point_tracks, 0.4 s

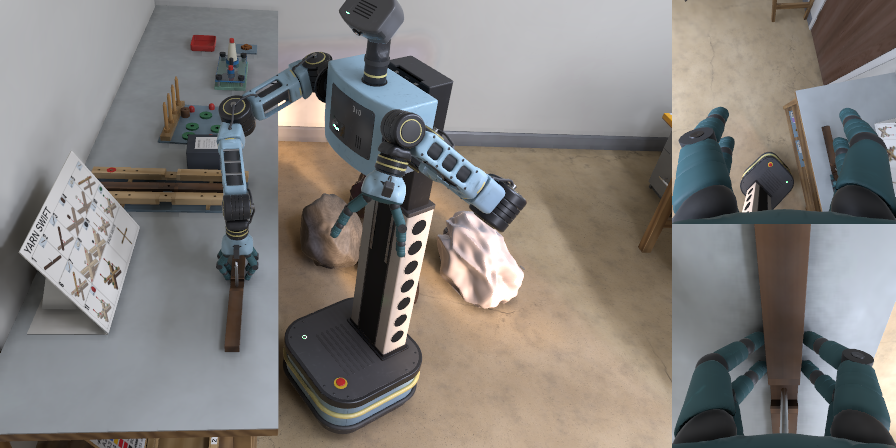R -271 130 1723, -8 79 61, 99 2 11, 36, tips 19 -26 131, 19 26 131, -19 26 131, -19 -27 131. L 63 29 1209, -28 94 19, -96 -28 -2, 112, tips 19 66 131, 19 -66 131, -19 -66 131, -19 66 131. Base. Camera 1196, 7 -79 -61
0: (236.3, 236.7, 1.649)
1: (226.7, 270.1, 1.720)
2: (247.3, 270.3, 1.726)
3: (0.019, -0.026, 0.131)
4: (0.019, 0.026, 0.131)
5: (-0.019, 0.026, 0.131)
6: (-0.019, -0.027, 0.131)
10: (385.8, 178.8, 1.186)
11: (335.0, 228.4, 1.208)
12: (400.1, 247.4, 1.211)
13: (0.019, 0.066, 0.131)
14: (0.019, -0.066, 0.131)
15: (-0.019, -0.066, 0.131)
16: (-0.019, 0.066, 0.131)
base: (0.000, 0.000, 0.000)

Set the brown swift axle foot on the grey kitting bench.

0: (236.3, 236.6, 1.649)
1: (230.8, 270.1, 1.721)
2: (243.3, 270.3, 1.725)
3: (0.019, 0.009, 0.114)
4: (0.019, -0.023, 0.100)
5: (-0.019, -0.023, 0.100)
6: (-0.019, 0.023, 0.100)
